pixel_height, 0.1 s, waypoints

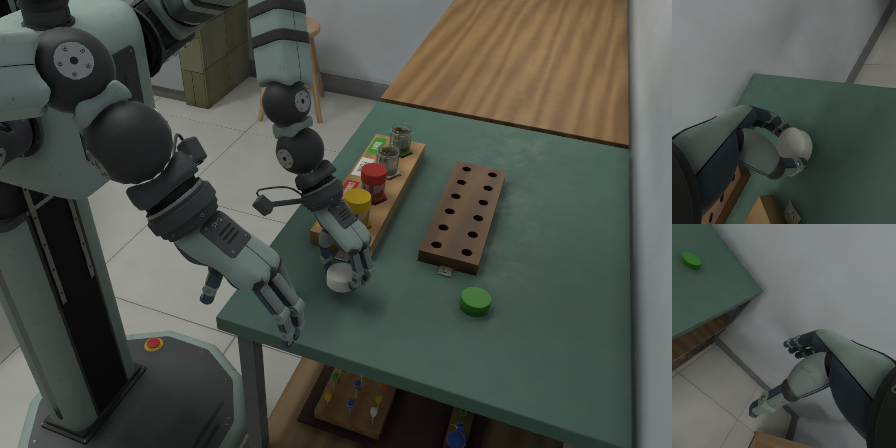R -74 437 423, 0 100 0, 93 0 -36, 81, tips 13 -10 103, 18 89 104, 3 90 105, -11 90 102. L 26 624 685, -1 100 0, -78 0 63, 39, tips 13 -13 104, 20 -65 105, 5 -65 105, -8 -34 52. Base. Camera 667, 2 61 79, 100 -3 0

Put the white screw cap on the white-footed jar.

R249307231500500500500 L352222100500465500485t503468490i498518496m500517495r500500499 B500499501
